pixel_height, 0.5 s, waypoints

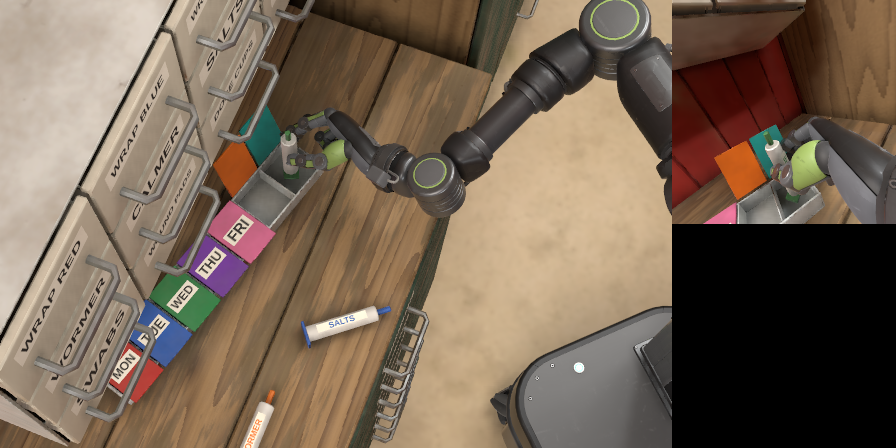R -56 1394 639, -89 44 -13, -15 -2 99, 16, tips 17 36 112, 25 68 113, 7 67 114, -12 48 55, -26 46 51. Camera 1482, 0 93 35, 100 0 0

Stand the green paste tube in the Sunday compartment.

R294152074500500500486t501509497i500496499m500496499r500500500l500499501
